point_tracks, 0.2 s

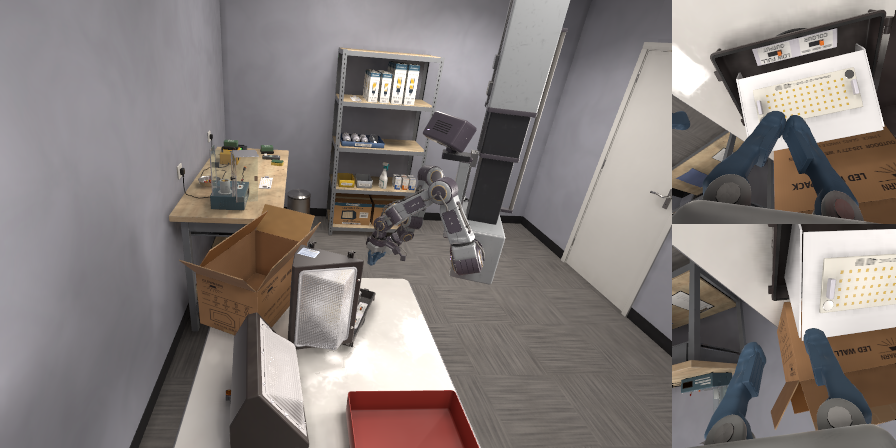R 176 149 1783, -72 61 33, -5 43 -90, 34. L 147 154 1610, -22 87 43, -72 16 -68, 0. Base. Camera 1123, 8 -90 -44
0: (394.1, 240.0, 1.744)
1: (373.5, 252.8, 1.808)
2: (374.0, 258.8, 1.759)
10: (378.5, 235.5, 1.558)
11: (369.2, 261.2, 1.603)
12: (372.4, 260.2, 1.617)
base: (0.000, 0.000, 0.000)

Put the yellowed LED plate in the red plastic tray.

0: (393.9, 239.9, 1.744)
1: (373.4, 252.6, 1.808)
2: (373.9, 258.7, 1.760)
10: (378.5, 235.4, 1.558)
11: (369.0, 261.1, 1.603)
12: (372.3, 260.0, 1.617)
base: (0.010, 0.056, -0.108)
